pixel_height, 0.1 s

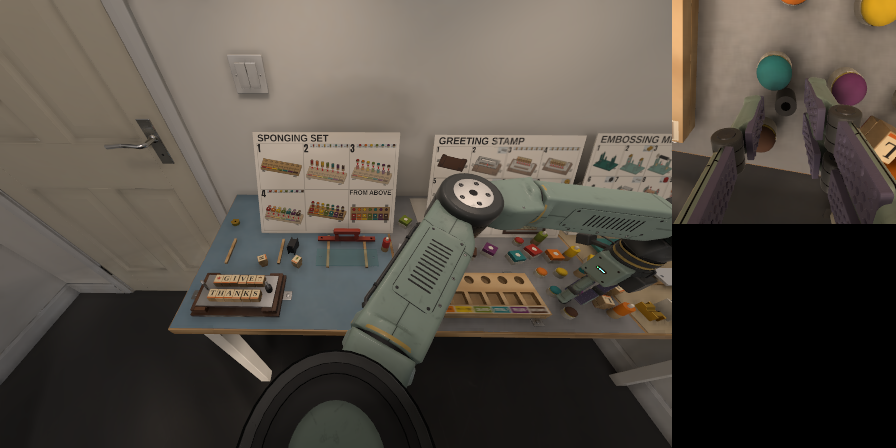R 568 503 254, 0 100 0, 98 0 21, 28. Base. Head 0 46. Camera 539, 0 72 70, 100 0 0

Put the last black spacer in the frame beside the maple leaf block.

R570295030500500500500 B500500500
